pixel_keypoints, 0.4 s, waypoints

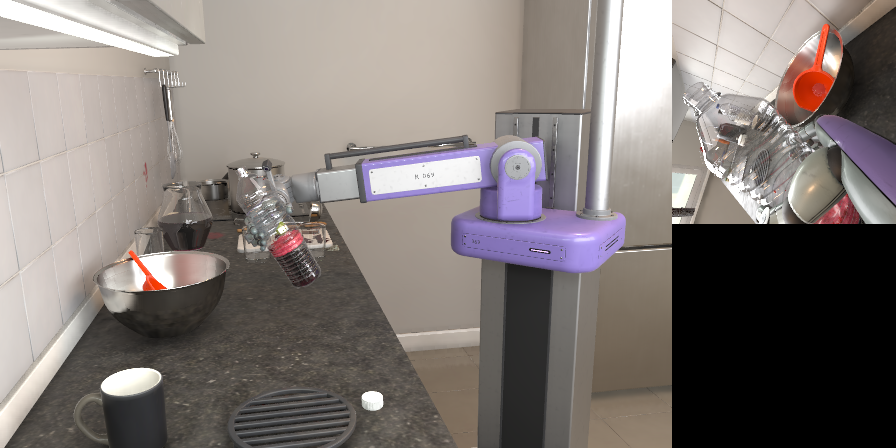R -135 -6 1295, 47 13 -87, -77 55 -33, 70, tips 15 6 122, 21 95 122, 4 87 123, -13 90 119, -28 93 103. Camera 476, -3 -97 -23

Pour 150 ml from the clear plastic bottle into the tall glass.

R406485526426477513402514529t504538492i501488502m500488499r501494500l500500500
